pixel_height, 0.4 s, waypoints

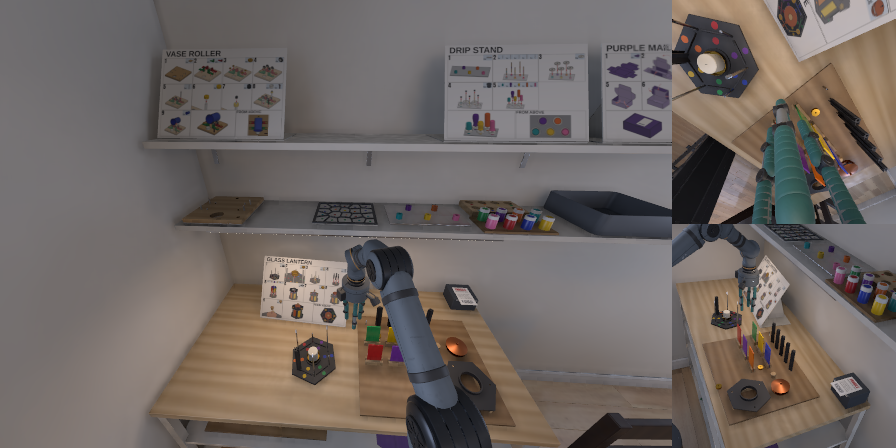R 69 747 610, -1 100 0, 0 0 100, 44. Base. Camera 918, 0 47 88, 100 0 0

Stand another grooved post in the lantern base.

R378312140504506500500
